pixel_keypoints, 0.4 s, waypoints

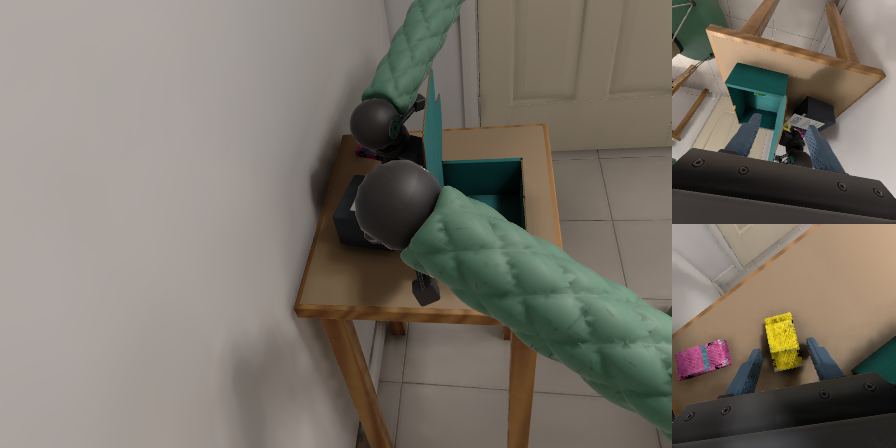R 168 -124 1128, 48 24 84, 78 31 -54, 62. L 118 13 739, 27 15 95, -96 1 27, 62. Camera 755, -20 -69 -69

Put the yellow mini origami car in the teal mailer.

R557377500567404495592414505 L574491500556512500617512500
